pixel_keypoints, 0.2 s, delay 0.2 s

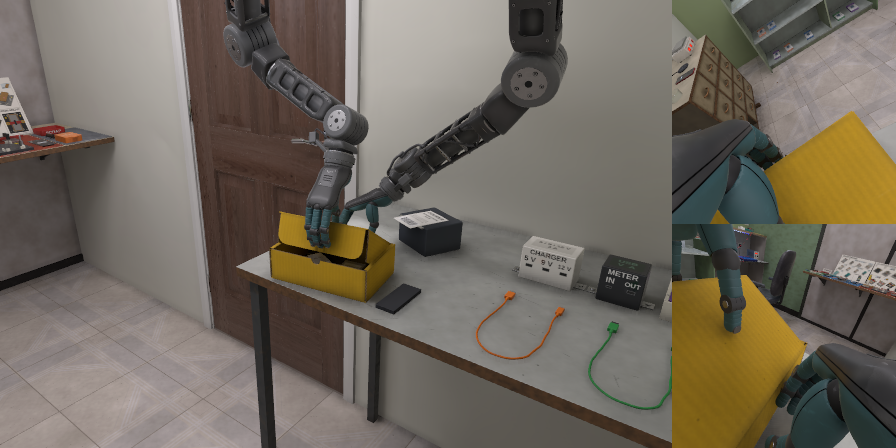R 45 42 1207, -18 98 4, -95 -18 27, 30, tips 15 24 124, 21 69 125, 5 69 125, -13 70 122. L -22 12 1085, 10 84 54, 46 -52 72, 72, tips 15 -4 124, 21 -91 125, 4 -91 126, -12 -90 122. Base. Camera 539, 0 -93 -37

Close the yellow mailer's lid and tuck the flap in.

R527450500529529499507522500t500500500i500501500r500500500 L485434509500494504480523508t500500500i500503500m501503500r500500500 B500500500
